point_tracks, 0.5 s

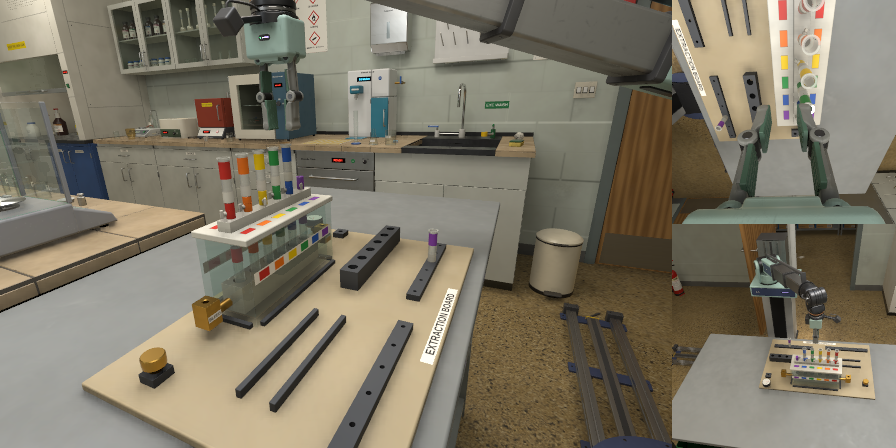R -83 -159 553, 3 95 32, -90 -12 43, 28. Base. Camera 1193, -3 -95 -32
0: (273.9, 30.8, 0.515)
1: (293.5, 118.7, 0.543)
2: (267.6, 118.8, 0.563)
base: (0.000, 0.000, 0.000)

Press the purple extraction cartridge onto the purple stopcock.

0: (365.1, 88.6, 0.570)
1: (379.4, 165.5, 0.598)
2: (351.9, 164.1, 0.619)
